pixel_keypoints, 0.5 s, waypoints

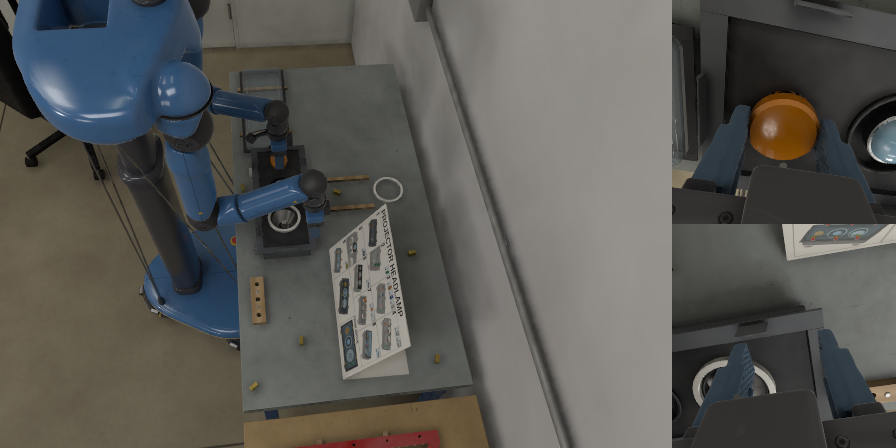R -67 5 1674, -4 51 86, 13 86 -50, 54. L -191 -220 1856, -6 52 85, 13 85 -51, 54. Base. Camera 1587, 6 -51 -86

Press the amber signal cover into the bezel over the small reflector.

R477469500 L441369505443415506441392503 B500500500
